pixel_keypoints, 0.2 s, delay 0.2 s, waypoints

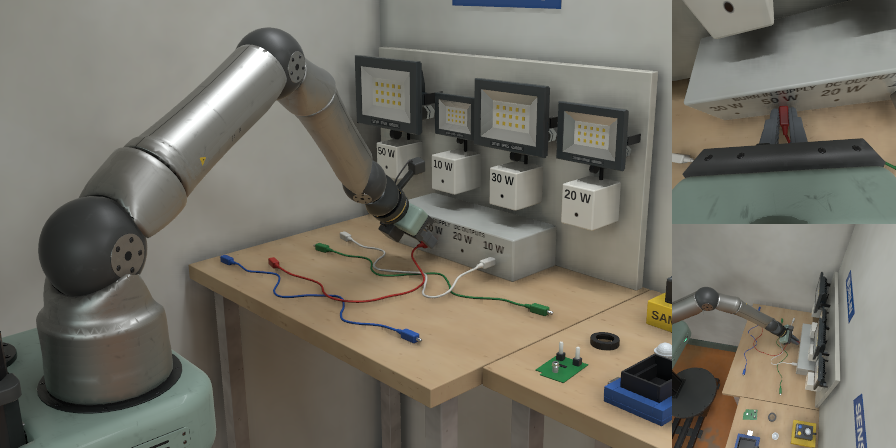R 173 29 1640, 56 46 69, 61 33 -72, 13. Base. Camera 573, -4 -95 -30

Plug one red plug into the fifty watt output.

R557479500580516504598529497 B500500500
